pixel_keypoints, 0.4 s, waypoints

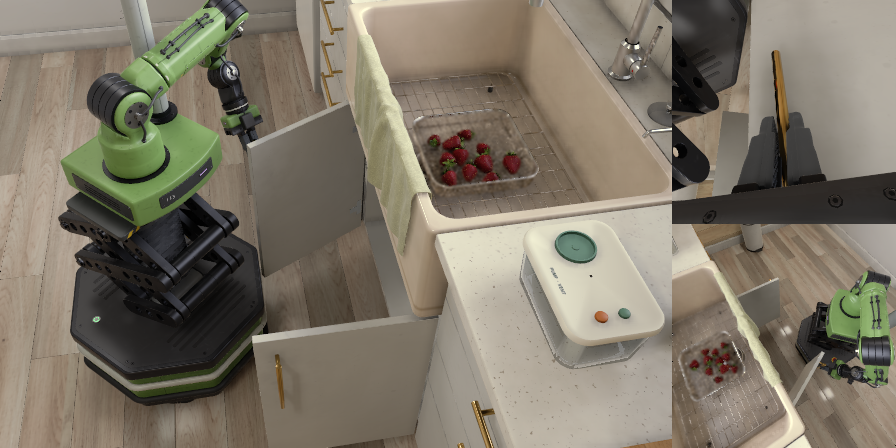R -220 -190 1822, 32 88 36, 78 -46 42, 12. Camera 1779, 1 -67 -74

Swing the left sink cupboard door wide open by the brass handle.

R400305524406368531413365527
